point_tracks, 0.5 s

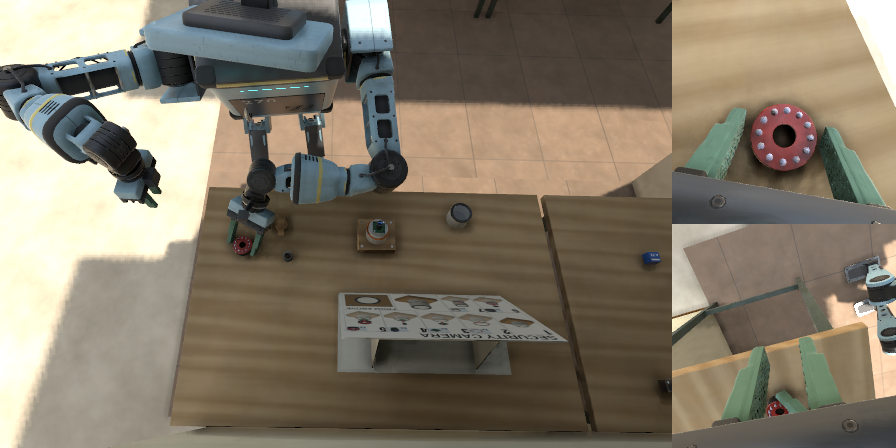R -438 -65 956, -2 41 91, 7 -91 41, 27. L -249 55 1062, -33 83 45, -88 -45 17, 63. Base. Camera 1016, 2 -41 -91
0: (130.1, 169.3, 0.846)
1: (150.2, 204.5, 0.946)
2: (155.1, 187.4, 0.965)
10: (252.5, 205.6, 1.008)
11: (228.8, 236.6, 1.069)
12: (254.8, 250.8, 1.055)
base: (0.000, 0.000, 0.000)

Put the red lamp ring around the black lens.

0: (130.1, 169.3, 0.846)
1: (150.2, 204.5, 0.946)
2: (155.2, 187.5, 0.965)
10: (253.0, 204.0, 1.001)
11: (231.8, 236.7, 1.061)
12: (252.6, 248.0, 1.049)
